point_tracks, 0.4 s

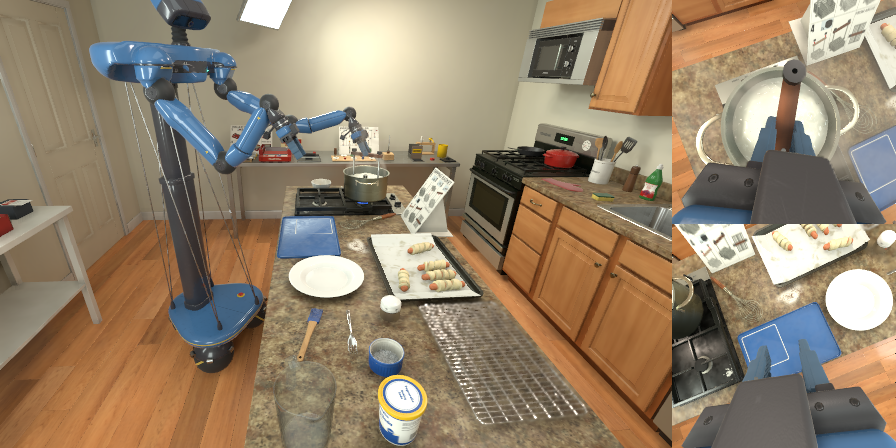R -146 -283 1360, 51 81 29, -15 41 -90, 40. L 165 -381 1801, 43 89 16, -46 36 -81, 23. Base. Camera 1601, 2 -91 -42
0: (282.9, 126.9, 1.326)
1: (300.9, 151.7, 1.387)
2: (297.3, 155.0, 1.333)
10: (356.4, 131.4, 1.782)
11: (364.1, 153.0, 1.783)
12: (367.2, 151.5, 1.818)
base: (0.000, 0.000, 0.000)

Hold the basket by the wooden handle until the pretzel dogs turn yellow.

0: (282.4, 126.7, 1.325)
1: (300.5, 151.5, 1.387)
2: (296.9, 154.8, 1.333)
10: (355.9, 134.8, 1.790)
11: (364.4, 155.9, 1.800)
12: (365.8, 155.1, 1.817)
